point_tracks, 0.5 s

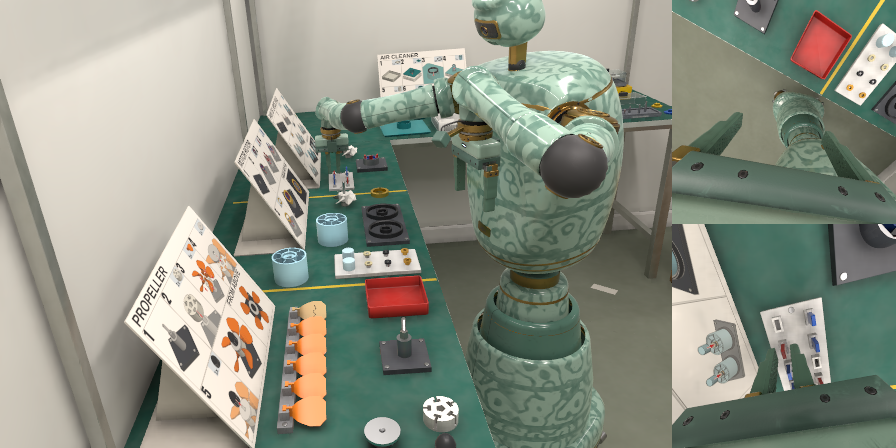R -7 -188 2004, 7 90 42, 100 -7 -2, 19. L 277 -59 1162, 7 90 42, -27 -39 88, 110. Base. Camera 716, -7 -90 -42
0: (330.4, 135.4, 1.953)
1: (327.5, 169.3, 2.004)
2: (338.6, 168.4, 2.004)
10: (474.6, 135.7, 1.111)
11: (458.0, 182.8, 1.219)
12: (489.3, 205.2, 1.104)
base: (0.000, 0.000, 0.000)

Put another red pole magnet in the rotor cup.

0: (330.6, 135.7, 1.954)
1: (330.4, 169.4, 2.005)
2: (336.1, 168.9, 2.005)
10: (474.6, 135.7, 1.111)
11: (457.9, 182.9, 1.219)
12: (489.3, 205.2, 1.104)
